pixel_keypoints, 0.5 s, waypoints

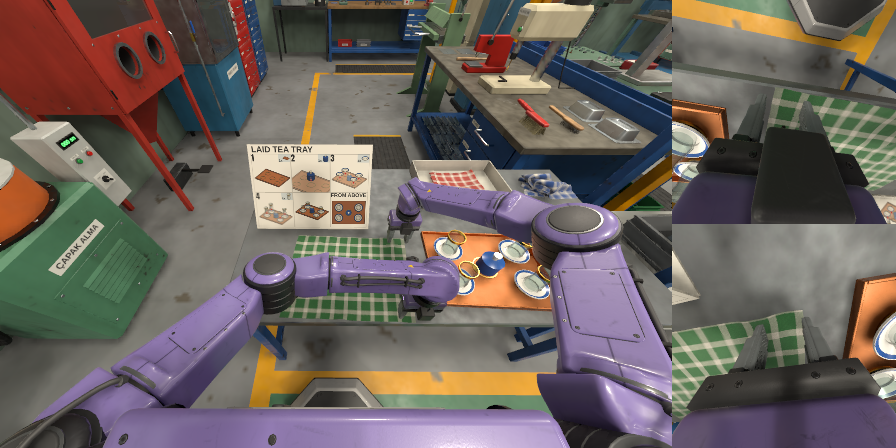R 218 50 790, 0 64 77, 100 2 -2, 49. L 211 247 624, 0 65 76, -100 -2 1, 49. Base. Head 0 50. Camera 1466, 0 -64 -77

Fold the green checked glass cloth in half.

R571491515554522514573524512 L586610517562633517586635514
